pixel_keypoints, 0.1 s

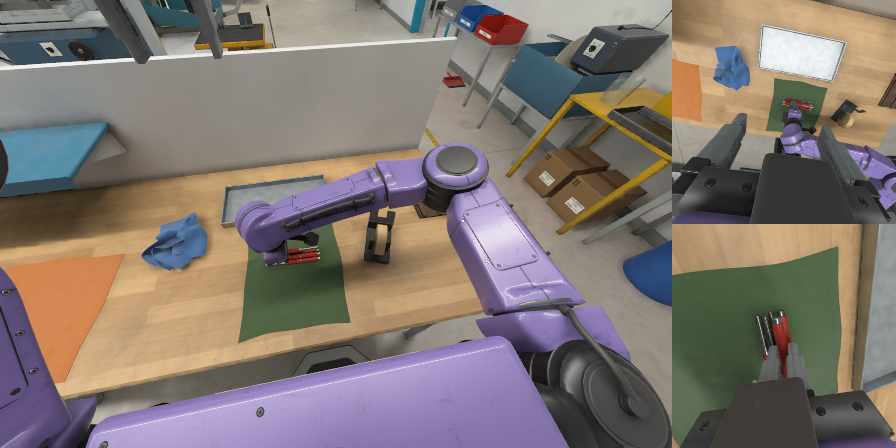R -144 75 605, -4 34 94, -17 -93 33, 12. L -227 -252 321, 0 57 82, 99 -14 10, 94. Base. Head -10 55. Camera 576, 0 -57 -82

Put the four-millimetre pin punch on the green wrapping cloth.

R436521500447552496445527504 L272088500 B500500500
